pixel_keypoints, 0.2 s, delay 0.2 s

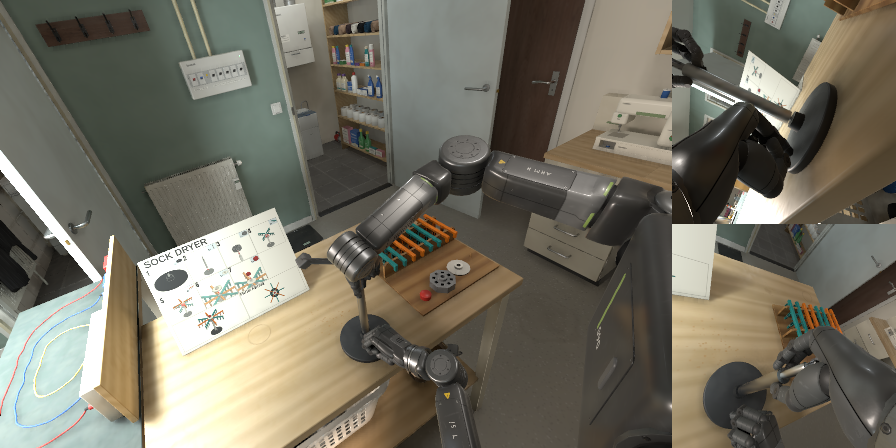R 57 157 751, 15 81 56, 13 -58 80, 16, tips 15 31 124, 24 61 126, 6 62 125, -10 43 57, -21 42 52. L 90 332 807, -53 57 62, 44 81 -38, 0, tips 21 -44 80, 17 -48 125, 6 -43 75, -10 -40 66, -22 -38 60. Base. Camera 758, -15 -82 -56

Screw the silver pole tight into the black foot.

R517538501526601498517587502t500499500i500501500m500503501r500500499l500499500 L563665507536696506532685506t500500500i501509496m500500501r500500500l500500500 B500500500
